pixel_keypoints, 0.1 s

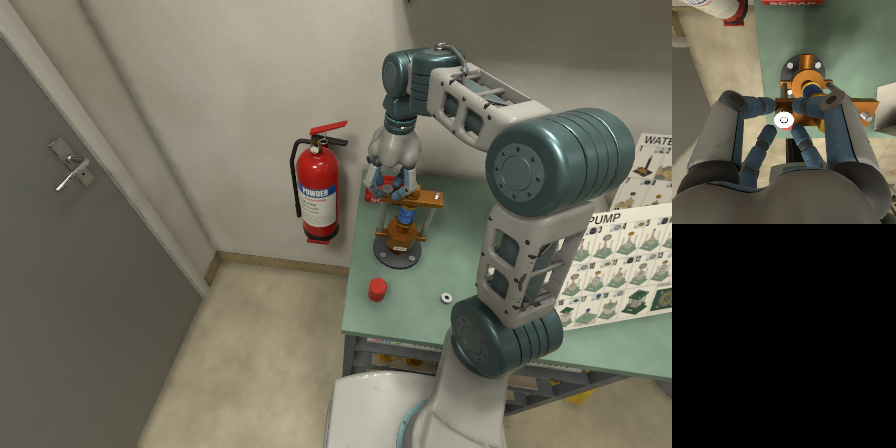R 121 -87 709, 0 63 78, 59 63 -51, 37, tips 0 -28 157, 28 0 157, 0 28 157, -28 0 157. Base. Camera 1559, 0 -63 -78

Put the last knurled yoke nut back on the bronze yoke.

R559375491541429495561452490t500496500i503500500m500503500r497500500 B500500500
